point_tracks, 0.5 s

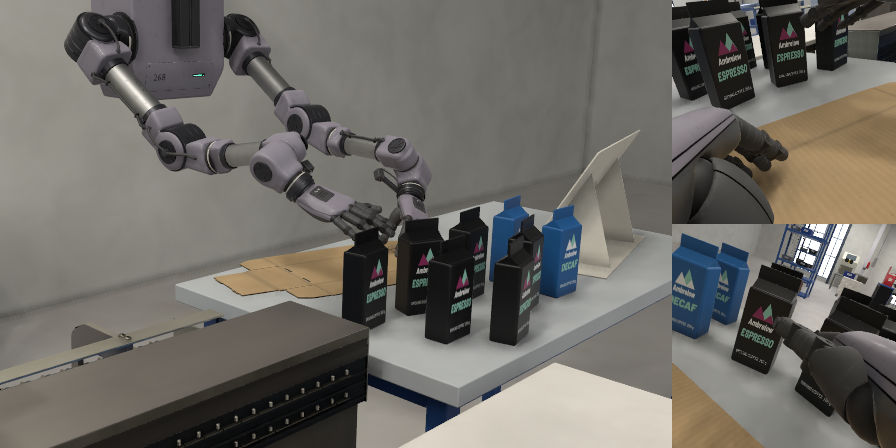R 34 36 1792, 36 87 34, 78 -8 -62, 30, tips 61 101 76, 30 140 101, 5 152 103, -20 140 102, -43 118 90. L 122 58 1988, -44 90 -7, -38 -11 92, 96, tips 17 14 122, 26 -104 125, 5 -107 125, -16 -107 122, -40 -102 103. Base. Camera 1354, 3 -97 -24
0: (330.3, 187.8, 1.751)
1: (341.8, 242.0, 1.807)
2: (362.0, 240.3, 1.776)
3: (0.061, 0.101, 0.076)
4: (0.030, 0.140, 0.101)
5: (0.005, 0.152, 0.103)
6: (-0.020, 0.140, 0.102)
7: (-0.043, 0.118, 0.090)
10: (413.9, 200.8, 1.996)
11: (379.2, 245.9, 2.041)
12: (402.2, 253.3, 1.934)
13: (0.017, 0.014, 0.122)
14: (0.026, -0.104, 0.125)
15: (0.005, -0.107, 0.125)
16: (-0.016, -0.107, 0.122)
17: (-0.040, -0.102, 0.103)
base: (0.000, 0.000, 0.000)

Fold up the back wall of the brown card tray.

0: (330.0, 187.9, 1.751)
1: (347.5, 241.5, 1.798)
2: (355.6, 240.9, 1.786)
3: (0.064, 0.095, 0.080)
4: (0.024, 0.081, 0.105)
5: (0.005, 0.085, 0.111)
6: (-0.014, 0.081, 0.108)
7: (-0.033, 0.071, 0.093)
10: (412.7, 203.9, 2.000)
11: (378.6, 248.9, 2.041)
12: (399.9, 256.1, 1.942)
13: (0.008, 0.005, 0.125)
14: (0.026, -0.106, 0.125)
15: (0.005, -0.107, 0.126)
16: (-0.016, -0.107, 0.121)
17: (-0.040, -0.101, 0.103)
